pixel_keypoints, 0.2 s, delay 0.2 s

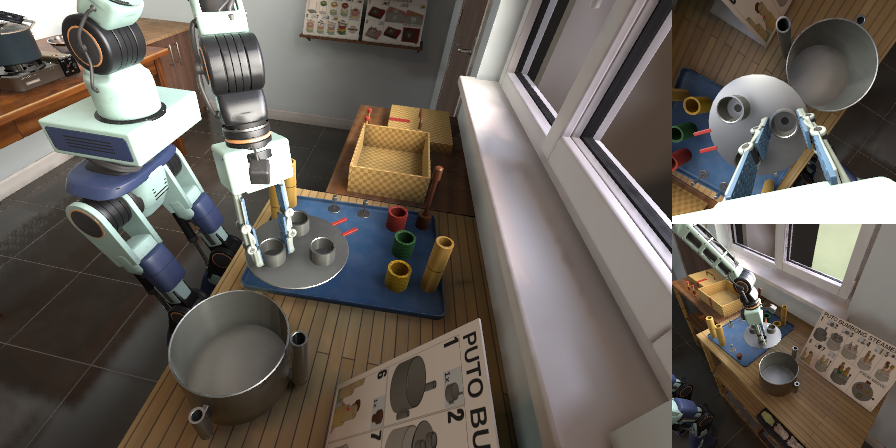R -109 38 558, 7 85 53, -82 35 -46, 45. Base. Camera 586, 6 -75 -66

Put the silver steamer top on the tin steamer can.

R399437420430537411393547437 B500500500
